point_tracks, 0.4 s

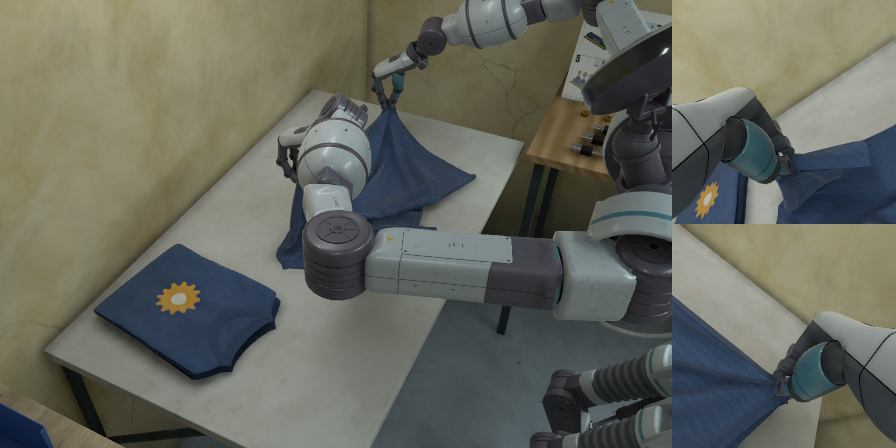R 154 -363 2027, 1 75 66, -94 -22 26, 0, tips 21 47 155, 30 65 156, 6 64 154. L -90 -125 1661, -6 72 69, 87 37 -31, 0, tips 20 -45 154, 29 -64 155, 6 -60 153. Base. Camera 1989, -1 -75 -66
0: (388.2, 65.3, 1.947)
1: (389.6, 102.1, 2.024)
2: (383.2, 100.9, 2.029)
3: (0.021, 0.047, 0.155)
4: (0.030, 0.065, 0.156)
5: (0.006, 0.064, 0.154)
10: (299.6, 132.1, 1.578)
11: (301.8, 173.4, 1.658)
12: (294.8, 170.5, 1.664)
13: (0.020, -0.045, 0.154)
14: (0.029, -0.064, 0.155)
15: (0.006, -0.060, 0.153)
base: (0.000, 0.000, 0.000)

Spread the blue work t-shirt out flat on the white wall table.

0: (385.0, 51.7, 1.926)
1: (386.5, 89.5, 2.002)
2: (380.0, 88.3, 2.008)
3: (0.022, 0.056, 0.152)
4: (0.030, 0.058, 0.154)
5: (0.006, 0.063, 0.154)
10: (299.7, 132.1, 1.578)
11: (301.8, 173.3, 1.658)
12: (294.8, 170.5, 1.664)
13: (0.025, -0.077, 0.141)
14: (0.029, -0.041, 0.145)
15: (0.007, -0.053, 0.149)
